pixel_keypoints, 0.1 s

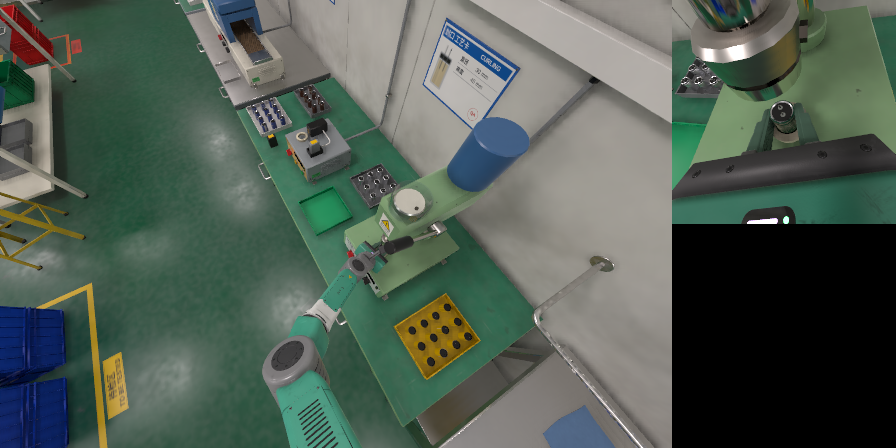R 182 94 884, 58 -26 77, 70 65 -30, 28. Base. Camera 998, 0 -42 -91

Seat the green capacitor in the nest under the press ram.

R531551500538526503551543496
